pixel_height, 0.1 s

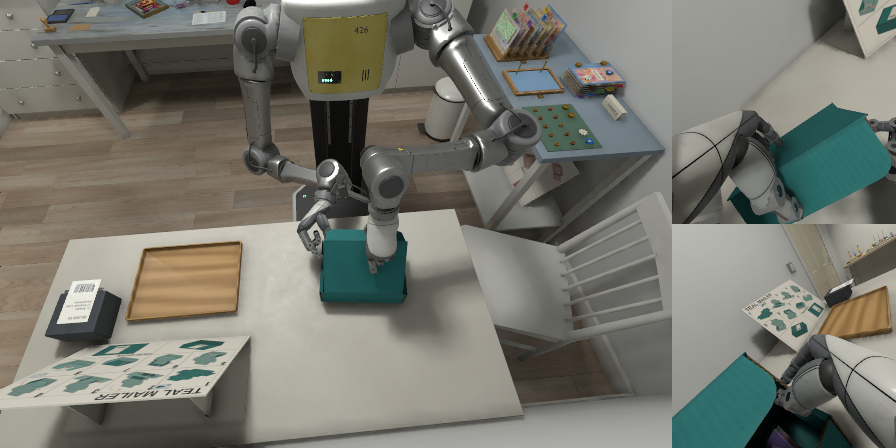R -43 762 364, 36 36 -86, -92 -1 -39, 0, tips 17 42 134, 18 59 135, 7 48 71, -11 46 63. L 83 714 352, 2 96 29, -3 -29 96, 59, tips 10 1 133, 16 -101 135, 7 -47 80, -11 -43 71. Base. Camera 873, -1 86 52, 100 1 0

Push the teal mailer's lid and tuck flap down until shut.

R323253111500500500500t500506498i501494498m500500499r500500499 L371253150503500500487t500497501i500500500m500499499r500500500 B500500500
